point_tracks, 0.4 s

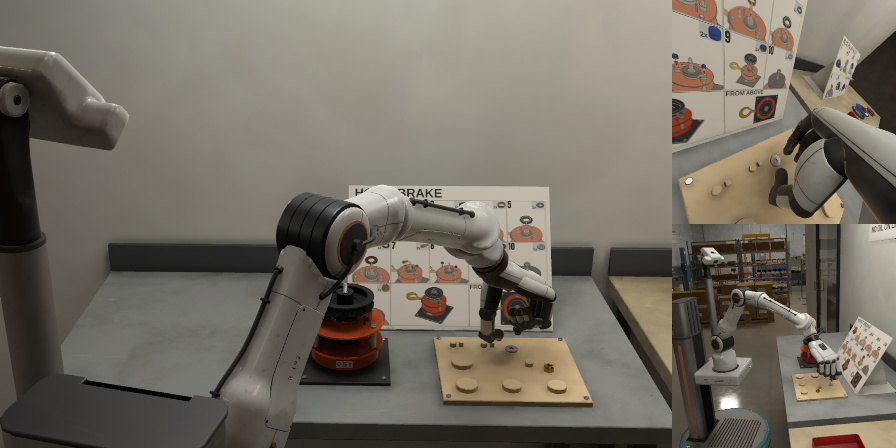R 331 219 1610, 0 93 36, 86 -18 47, 14, tips 24 41 154, 25 92 157, 9 61 105, -14 57 94, -31 55 85. Base. Camera 1648, 0 -93 -36
0: (513.0, 280.6, 1.566)
1: (501.1, 339.7, 1.602)
2: (514.7, 335.3, 1.618)
3: (0.024, 0.041, 0.154)
4: (0.025, 0.092, 0.157)
5: (0.009, 0.061, 0.105)
6: (-0.014, 0.057, 0.094)
7: (-0.031, 0.055, 0.085)
base: (0.000, 0.000, 0.000)

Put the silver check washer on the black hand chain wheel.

0: (512.9, 282.2, 1.567)
1: (501.4, 341.1, 1.603)
2: (515.0, 336.7, 1.619)
4: (0.024, 0.092, 0.157)
5: (0.009, 0.062, 0.105)
7: (-0.030, 0.055, 0.085)
